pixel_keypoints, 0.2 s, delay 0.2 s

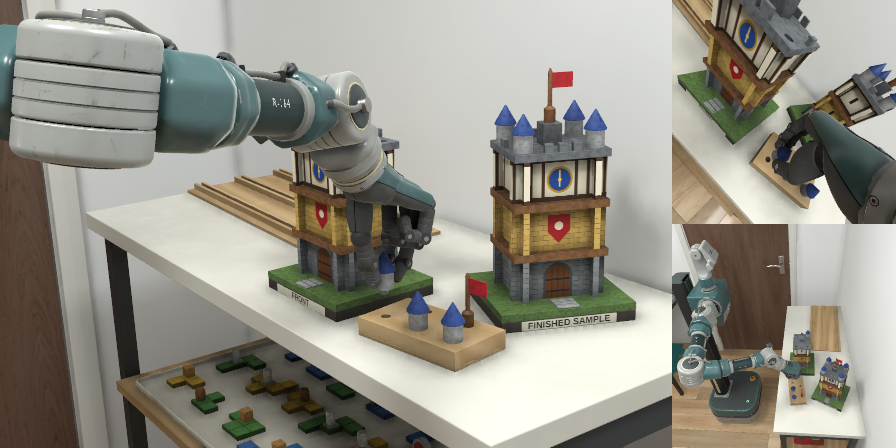R 52 52 1099, 4 96 29, 63 -25 74, 14, tips 15 31 124, 24 59 125, 7 61 126, -10 40 60, -21 40 54. Base. Camera 438, -4 -96 -28

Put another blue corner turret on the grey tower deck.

R529278482526446487537440477t500509498i499496499m500495498r500501497l500501498 B500500500
